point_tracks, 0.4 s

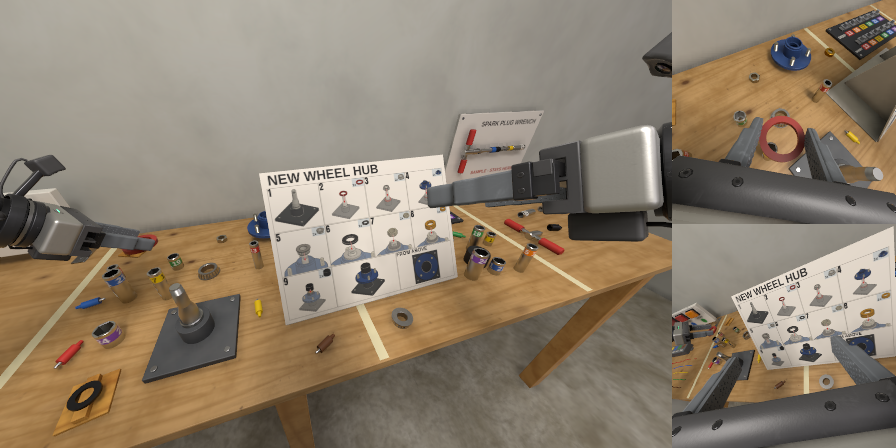R 153 -30 251, -54 3 84, 84 -5 54, 110. L -373 28 420, 38 23 90, 86 28 -44, 51. Base. Camera 1273, 0 -84 -54
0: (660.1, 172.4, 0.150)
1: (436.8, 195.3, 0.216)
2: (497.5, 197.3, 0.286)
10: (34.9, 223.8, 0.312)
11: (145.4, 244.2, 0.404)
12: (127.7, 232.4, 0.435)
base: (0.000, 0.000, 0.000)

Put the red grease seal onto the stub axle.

0: (660.3, 172.4, 0.150)
1: (436.9, 195.3, 0.216)
2: (497.6, 197.3, 0.286)
10: (31.1, 239.0, 0.271)
11: (153.1, 265.1, 0.348)
12: (145.9, 247.5, 0.385)
